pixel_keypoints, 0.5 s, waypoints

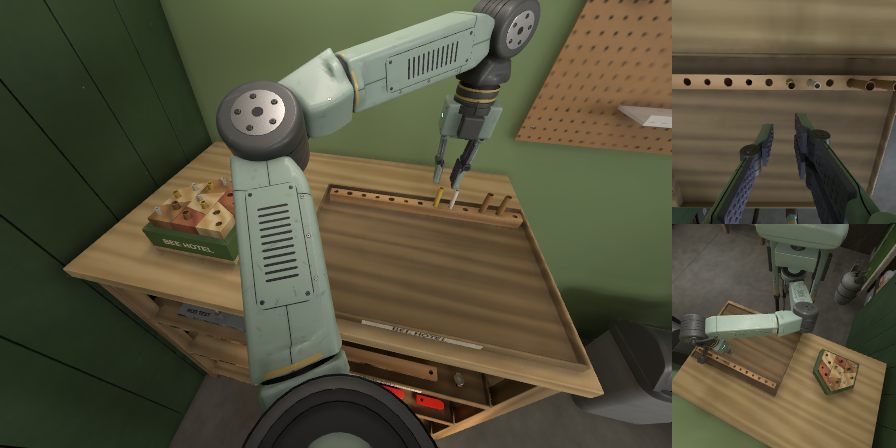R 232 -102 529, 0 72 69, 98 15 -16, 24. Base. Head 2 45. Camera 450, 0 -71 -70

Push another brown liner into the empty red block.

R685363565646439556668443557
